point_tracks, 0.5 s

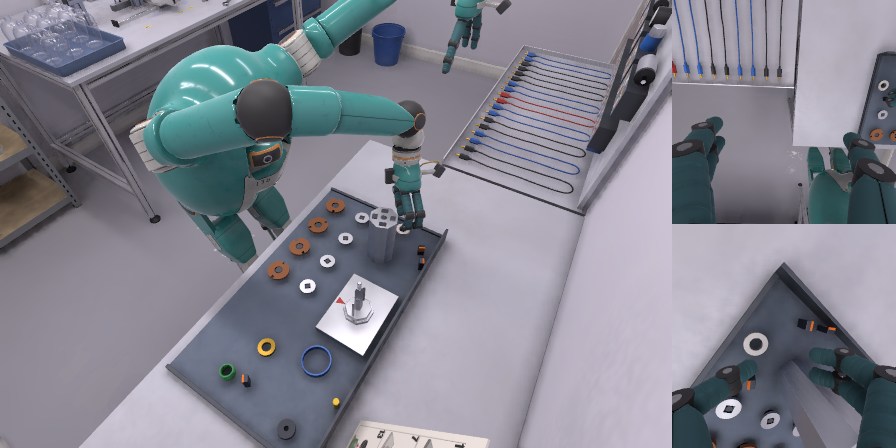R 160 -7 869, 8 86 50, 15 49 -86, 51, tips 0 -36 135, 12 33 134, -12 33 134. L 296 -409 911, 2 66 75, -55 64 -54, 126, tips 0 75 145, 12 -74 147, -12 -74 147. Base. Camera 728, -2 -65 -76
0: (405.3, 171.5, 0.809)
1: (399.9, 212.9, 0.900)
2: (409.3, 227.8, 0.839)
3: (0.000, -0.036, 0.135)
4: (0.012, 0.033, 0.134)
5: (-0.012, 0.033, 0.134)
10: (470.3, -2.2, 0.820)
11: (446.0, 65.4, 0.871)
12: (469.0, 41.3, 0.950)
13: (0.000, 0.075, 0.145)
14: (0.012, -0.074, 0.147)
15: (-0.012, -0.074, 0.147)
base: (0.000, 0.000, 0.000)

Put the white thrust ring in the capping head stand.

0: (405.8, 181.1, 0.814)
1: (392.5, 213.0, 0.919)
2: (414.1, 226.5, 0.883)
3: (0.000, -0.032, 0.130)
4: (0.012, 0.030, 0.131)
5: (-0.012, 0.030, 0.131)
10: (470.4, -2.1, 0.820)
11: (446.0, 65.5, 0.871)
12: (469.1, 41.4, 0.950)
